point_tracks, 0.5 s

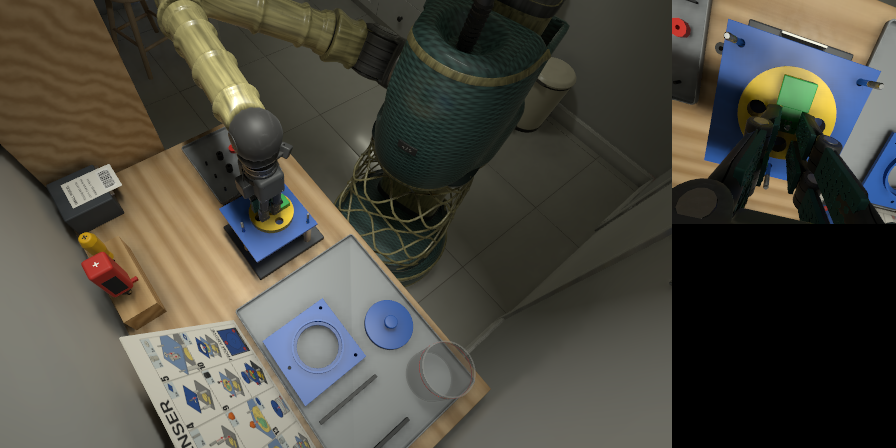R -152 -38 829, -9 47 88, 62 72 -32, 17. Camera 879, 9 -47 -88
0: (260.6, 173.2, 0.724)
1: (260.4, 199.7, 0.835)
2: (269.9, 211.7, 0.823)

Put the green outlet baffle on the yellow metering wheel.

0: (260.3, 173.2, 0.724)
1: (258.7, 197.9, 0.837)
2: (271.2, 213.5, 0.822)
